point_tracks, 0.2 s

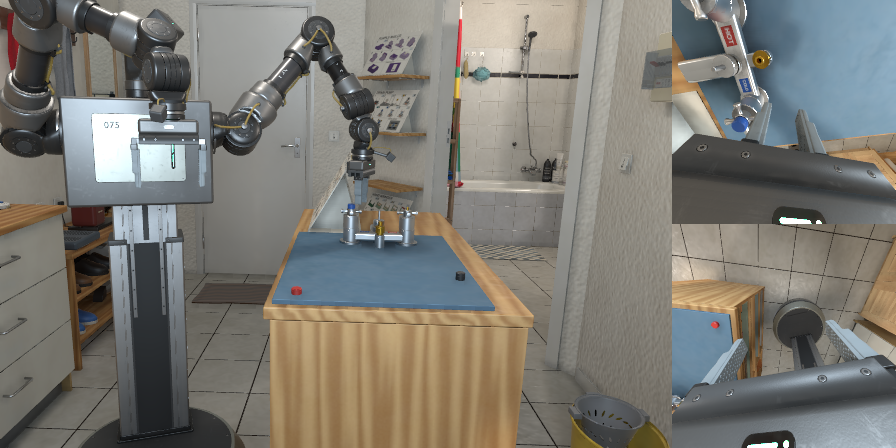R -330 -86 1060, -3 98 21, -95 4 -32, 110. L 76 -75 1614, -3 98 21, -39 18 -90, 35. Base. Camera 1292, 3 -98 -21
0: (167.3, 118.5, 1.035)
1: (203.0, 179.3, 1.081)
2: (134.8, 180.3, 1.039)
10: (361.5, 158.7, 1.589)
11: (356.8, 199.6, 1.589)
12: (363.1, 197.1, 1.639)
base: (0.000, 0.000, 0.000)

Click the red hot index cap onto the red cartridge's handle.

0: (166.6, 118.7, 1.034)
1: (202.5, 179.4, 1.080)
2: (134.2, 180.5, 1.039)
10: (361.4, 158.5, 1.588)
11: (356.5, 199.4, 1.588)
12: (363.0, 196.9, 1.638)
base: (0.000, 0.000, -0.089)
